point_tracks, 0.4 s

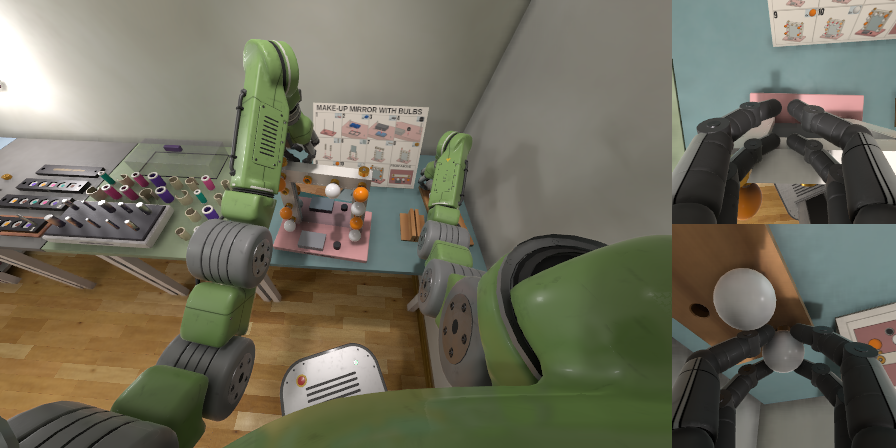R 377 -157 890, 13 27 95, -92 -32 22, 12, tips 18 -15 145, 18 13 145, -18 15 145, -18 -16 146. L -94 -192 618, 6 26 96, 98 14 -10, 4, tips 19 10 146, 18 -10 146, -18 -11 147, -18 11 147. Base. Camera 1466, 0 -57 -82
0: (439.1, 168.5, 0.776)
1: (433.9, 184.7, 0.887)
2: (425.6, 182.4, 0.894)
3: (0.018, -0.015, 0.145)
4: (0.018, 0.013, 0.145)
5: (-0.018, 0.015, 0.145)
6: (-0.018, -0.016, 0.146)
10: (290.0, 123.4, 0.502)
11: (305.3, 153.7, 0.617)
12: (296.7, 152.7, 0.619)
13: (0.019, 0.010, 0.146)
14: (0.018, -0.010, 0.146)
15: (-0.018, -0.011, 0.147)
16: (-0.018, 0.011, 0.147)
base: (0.000, 0.000, 0.000)

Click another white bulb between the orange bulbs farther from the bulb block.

0: (439.2, 168.7, 0.776)
1: (432.4, 184.4, 0.888)
2: (427.3, 183.0, 0.892)
3: (0.018, -0.009, 0.143)
4: (0.018, 0.003, 0.141)
5: (-0.018, 0.002, 0.140)
6: (-0.018, -0.002, 0.140)
10: (290.0, 124.4, 0.503)
11: (305.3, 154.6, 0.617)
12: (296.7, 153.7, 0.620)
15: (-0.018, -0.009, 0.146)
16: (-0.018, 0.009, 0.147)
